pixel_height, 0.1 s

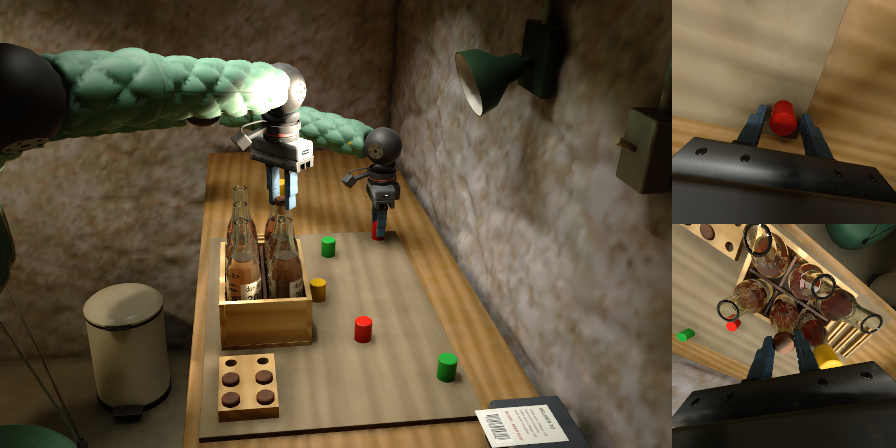R -87 499 1138, 1 100 0, -80 1 60, 28. L 122 715 1477, 0 100 0, -15 0 99, 47. Camera 756, 1 43 90, 100 -3 0

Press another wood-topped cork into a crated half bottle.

R281206242500500501474 L378226041
